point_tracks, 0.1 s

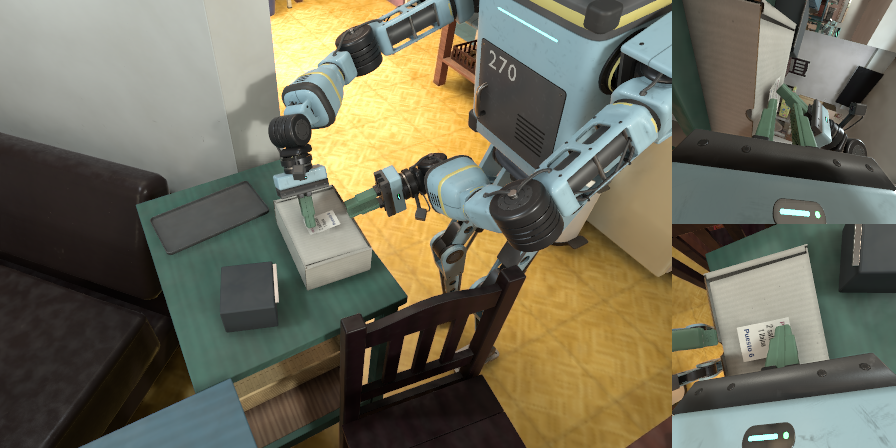R -59 -5 1060, 19 93 30, -92 27 -26, 0. L 36 -36 1058, -92 40 -3, -24 -61 -75, 20. Base. Camera 856, 0 -69 -72
0: (297.9, 169.9, 1.023)
1: (313.3, 219.7, 1.063)
2: (305.1, 222.1, 1.057)
10: (398.9, 186.5, 1.062)
11: (348.8, 201.5, 1.043)
12: (352.5, 212.8, 1.073)
base: (0.000, 0.000, 0.000)

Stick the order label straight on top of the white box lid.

0: (299.4, 169.1, 1.022)
1: (315.1, 218.7, 1.062)
2: (306.7, 221.2, 1.056)
10: (415.1, 180.4, 1.045)
11: (363.1, 191.0, 1.014)
12: (369.0, 211.3, 1.067)
